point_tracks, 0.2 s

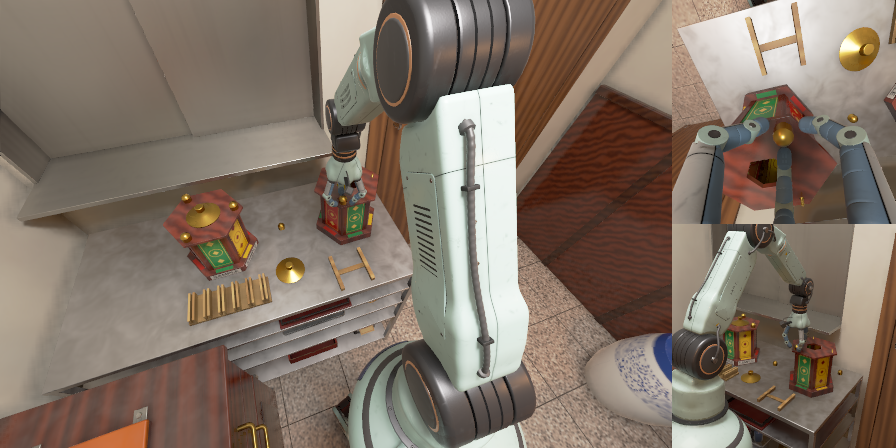R 20 -74 761, 0 62 78, -92 -31 25, 40, tips 0 -28 146, 24 14 147, -24 14 146. Base. Head -34 51. Camera 756, 0 -62 -78
0: (342.9, 163.8, 0.667)
1: (351.6, 200.1, 0.754)
2: (332.4, 194.2, 0.768)
3: (0.000, -0.028, 0.146)
4: (0.024, 0.014, 0.147)
5: (-0.024, 0.014, 0.146)
base: (0.000, 0.000, 0.000)
head: (-0.596, 0.898)

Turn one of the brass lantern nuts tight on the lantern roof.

0: (342.9, 163.8, 0.667)
1: (352.1, 196.3, 0.763)
2: (331.6, 197.9, 0.759)
4: (0.025, 0.014, 0.147)
5: (-0.024, 0.014, 0.147)
head: (-0.594, 0.898)
